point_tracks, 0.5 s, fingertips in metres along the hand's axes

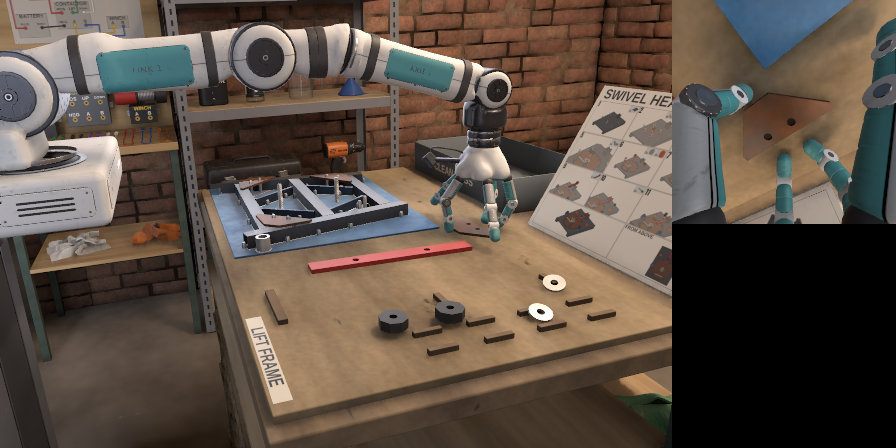R 277 -5 1092, 3 94 33, 95 -13 28, 67, tips 0 -63 147, 113 -37 129, 18 25 146, -18 25 146, -111 -36 131. Base. Camera 394, -4 -94 -33
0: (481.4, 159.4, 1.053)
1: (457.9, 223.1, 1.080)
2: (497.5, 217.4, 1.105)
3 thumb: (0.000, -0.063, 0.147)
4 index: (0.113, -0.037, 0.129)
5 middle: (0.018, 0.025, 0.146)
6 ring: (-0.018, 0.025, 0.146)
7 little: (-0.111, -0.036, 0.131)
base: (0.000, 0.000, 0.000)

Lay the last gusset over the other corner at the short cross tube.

0: (480.3, 162.6, 1.054)
1: (470.4, 224.1, 1.090)
2: (481.5, 222.6, 1.097)
3 thumb: (0.000, -0.024, 0.138)
4 index: (0.105, -0.034, 0.135)
5 middle: (0.003, 0.003, 0.134)
6 ring: (-0.002, 0.003, 0.134)
7 little: (-0.104, -0.034, 0.137)
